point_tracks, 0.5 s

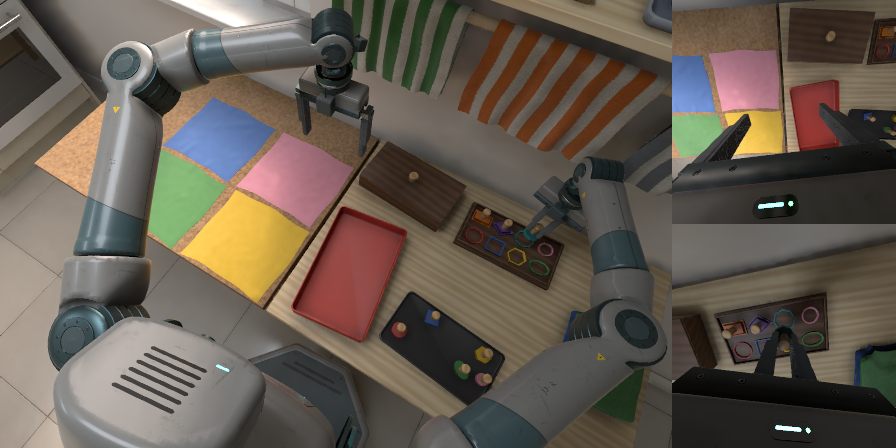R 533 14 998, -1 44 90, 64 69 -33, 21. L -4 -193 851, 0 43 90, 90 40 -19, 128. Base. Camera 1779, -1 -43 -90
0: (560.2, 206.8, 0.890)
1: (529.3, 222.9, 1.005)
2: (541.9, 233.6, 0.991)
10: (332.9, 99.2, 0.743)
11: (363.1, 149.5, 0.837)
12: (304.5, 126.5, 0.865)
base: (0.000, 0.000, 0.000)

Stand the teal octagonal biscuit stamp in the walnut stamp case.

0: (551.1, 211.8, 0.942)
1: (524.1, 227.4, 1.056)
2: (534.7, 236.2, 1.044)
10: (332.7, 99.3, 0.742)
11: (363.0, 149.6, 0.836)
12: (304.4, 126.7, 0.865)
